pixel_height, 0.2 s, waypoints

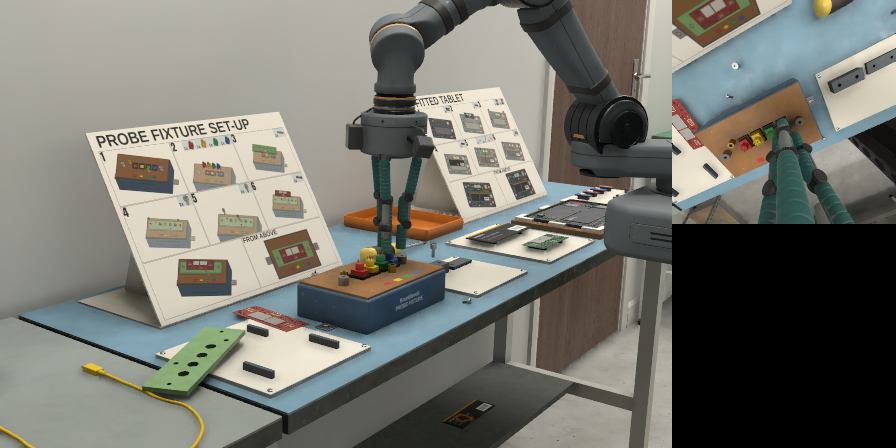R 87 333 1318, -1 100 0, 37 0 93, 19. Base. Camera 429, 0 23 97, 100 -1 0

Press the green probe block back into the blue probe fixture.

R389240096500500500500 B500500500
